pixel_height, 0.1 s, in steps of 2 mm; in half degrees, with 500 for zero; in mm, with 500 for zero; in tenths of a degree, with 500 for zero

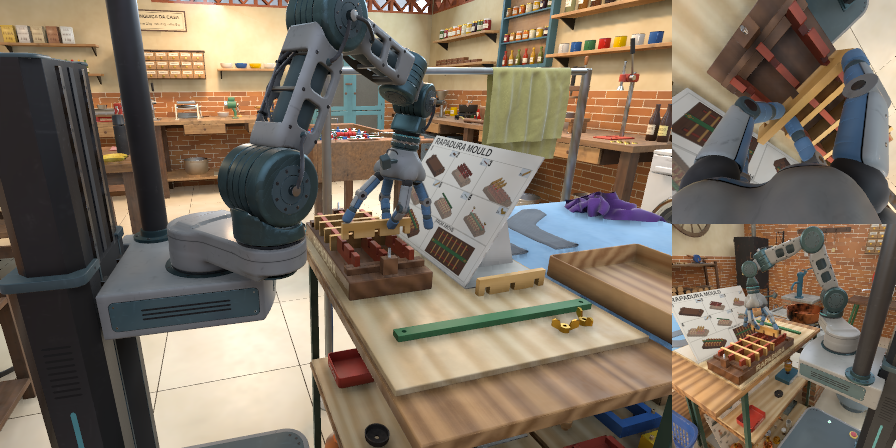R 117 278 870, -16 99 -5, -28 0 96, 5, tips 0 -12 157, 99 0 155, 0 13 157, -98 0 156. Base. Camera 1187, 0 31 95, 100 1 0

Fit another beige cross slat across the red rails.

R387219455500500500495t500514492i499500500m500479487r500500500 B500500500
